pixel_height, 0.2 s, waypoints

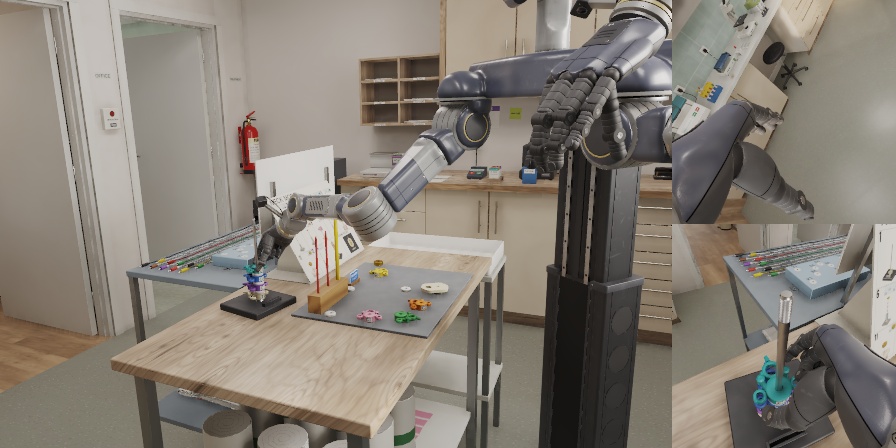R -238 439 1440, -50 85 -15, -24 3 97, 41, tips 15 9 125, 15 85 126, 6 44 74, -10 40 66, -22 40 59. L 258 67 577, 0 100 0, 92 0 40, 96, tips 15 12 123, 21 -106 124, 4 -106 125, -13 -107 122, -28 -104 102. Base. Camera 565, -1 23 97, 100 4 0

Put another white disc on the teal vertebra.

R265253150500500500495t500503500i499497500m500500500r500500500l500500500 L578153499500500500500 B500500500
